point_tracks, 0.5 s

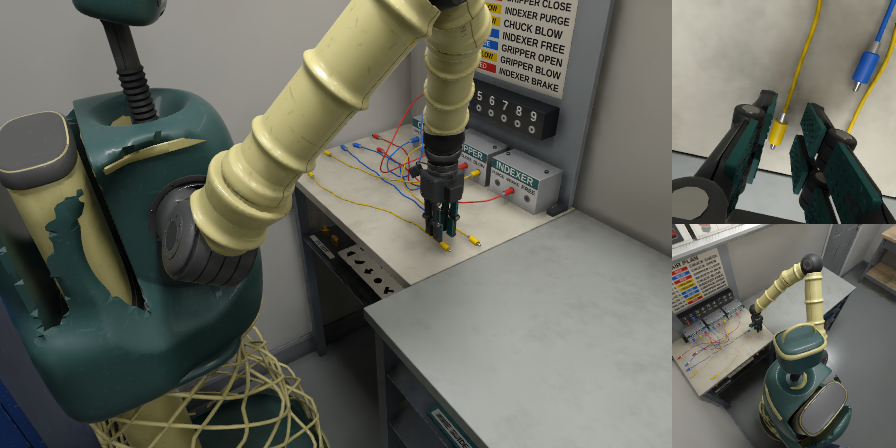R 238 9 1146, 9 83 55, 89 -32 33, 24. Base. Camera 1585, -9 -83 -56
0: (441.1, 180.7, 1.080)
1: (431.7, 230.0, 1.138)
2: (447.5, 223.9, 1.153)
base: (0.000, 0.000, 0.000)

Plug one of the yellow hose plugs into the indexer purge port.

0: (440.5, 192.8, 1.096)
1: (431.1, 240.6, 1.155)
2: (446.8, 234.5, 1.170)
